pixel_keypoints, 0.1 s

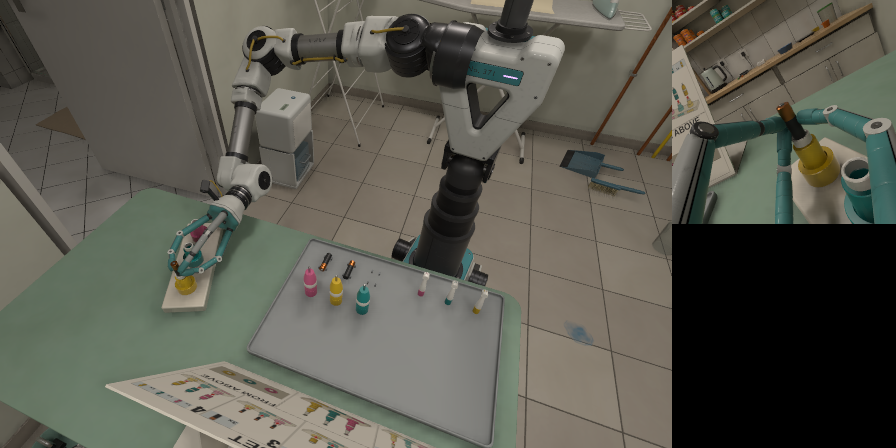R -317 92 756, -37 70 -61, -47 43 77, 8, tips 0 -4 199, 17 11 200, -5 3 199. Base. Camera 704, 1 -69 -72

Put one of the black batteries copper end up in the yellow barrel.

R379505503349561499346569505t500499500i501501500m499501500 B500500500
